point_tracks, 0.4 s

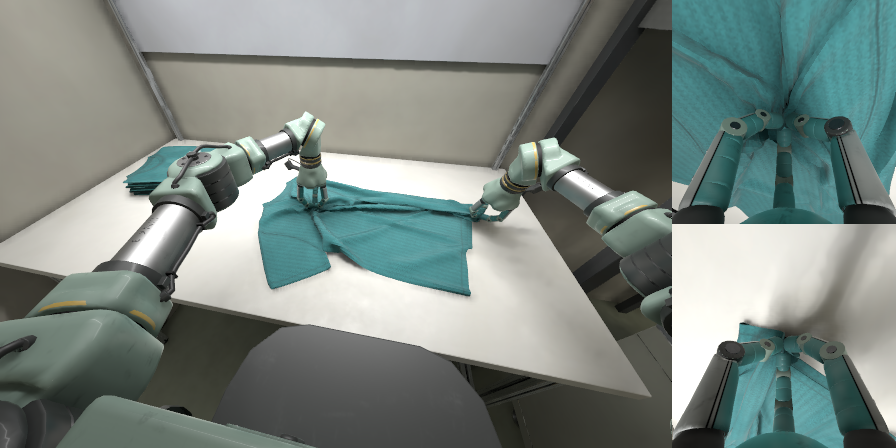R 449 -29 693, 6 46 89, -38 83 -41, 2, tips 0 -9 143, 8 3 143, -8 4 143. L -71 -65 734, 0 71 71, 7 -71 71, 2, tips 0 10 143, 8 -4 143, -7 -4 142. Base. Camera 492, 0 -71 -70
0: (503.6, 190.8, 0.587)
1: (480.3, 210.6, 0.698)
2: (479.5, 216.4, 0.689)
3: (0.000, -0.009, 0.143)
4: (0.008, 0.003, 0.143)
5: (-0.008, 0.004, 0.143)
10: (310.7, 171.5, 0.650)
11: (313.9, 201.1, 0.742)
12: (313.0, 205.5, 0.727)
13: (0.000, 0.010, 0.143)
14: (0.008, -0.004, 0.143)
15: (-0.007, -0.004, 0.142)
base: (0.000, 0.000, 0.000)

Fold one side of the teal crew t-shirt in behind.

0: (503.1, 191.0, 0.588)
1: (480.4, 209.8, 0.701)
2: (479.2, 218.6, 0.687)
3: (0.000, 0.003, 0.135)
4: (-0.011, -0.006, 0.128)
5: (0.010, -0.006, 0.128)
10: (310.8, 172.2, 0.653)
11: (314.3, 201.0, 0.748)
12: (313.0, 207.2, 0.725)
13: (0.000, -0.002, 0.134)
14: (-0.009, 0.006, 0.128)
15: (0.010, 0.006, 0.128)
